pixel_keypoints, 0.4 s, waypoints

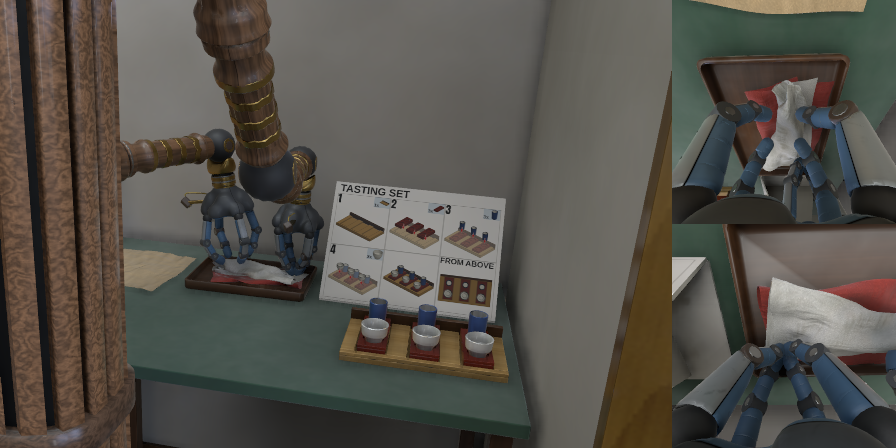R -106 116 1665, -7 96 28, -57 -27 77, 0, tips 0 -8 179, 11 0 180, 0 7 181, -11 -1 180. L -262 78 1633, 9 96 26, -57 -16 80, 54, tips 0 37 179, 36 0 179, 0 -36 179, -37 0 179. Base. Camera 617, 6 -96 -28

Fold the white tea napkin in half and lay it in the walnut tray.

R461500500461567500457563500t500530479i458500465m500457466r542500466 L392485505393547503404556507t500500500i500500500m500500500r500500500 B500500500
